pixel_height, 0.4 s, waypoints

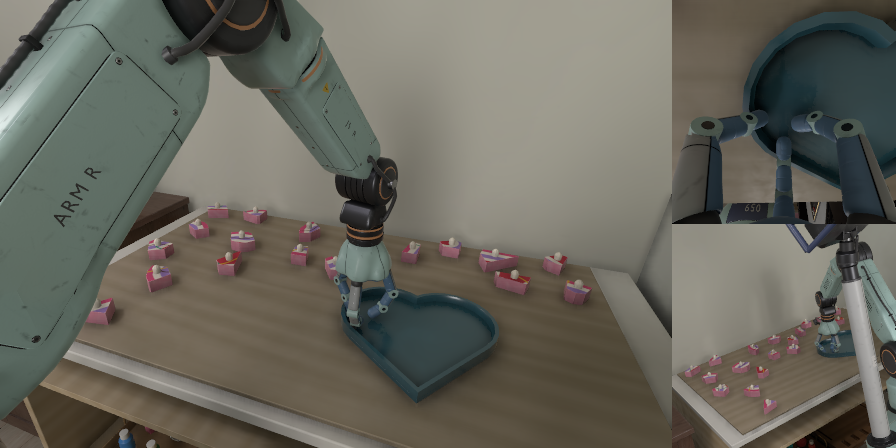R 53 422 560, 1 100 0, 65 -1 -76, 28, tips 0 -29 143, 16 9 140, -16 9 140. Base. Camera 452, 1 40 92, 100 -2 0

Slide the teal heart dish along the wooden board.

R327309030500499501553t500475504i523513507m474515507 B500500500
